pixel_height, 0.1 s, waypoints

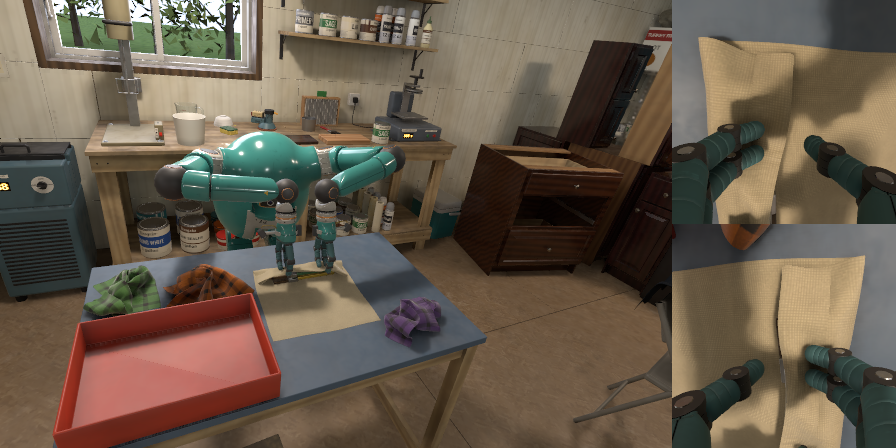R -80 642 923, 7 98 -19, -36 21 91, 35, tips 0 -26 146, 12 26 146, -12 26 147. L 37 642 957, 8 98 -19, 35 -21 -91, 34, tips 0 26 145, 12 -25 146, -12 -25 146. Base. Camera 689, 5 46 89, 99 -11 0

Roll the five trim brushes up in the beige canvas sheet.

R286269045499500500501t500500500i500499501m500500500 L325265046500500500501t500500500i500498500m500500500 B500500500
